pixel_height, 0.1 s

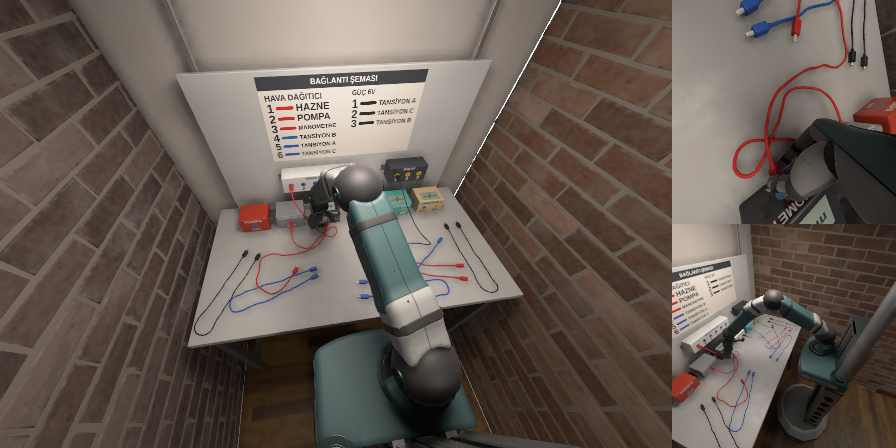R -48 766 643, 44 75 49, -78 60 -21, 4, tips 15 32 125, 16 56 126, 6 45 63. Base. Head -7 50. Camera 811, 0 77 64, 100 0 0

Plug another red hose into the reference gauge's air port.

R324222044499499499496t501512497i502489496m500500501 B500500500
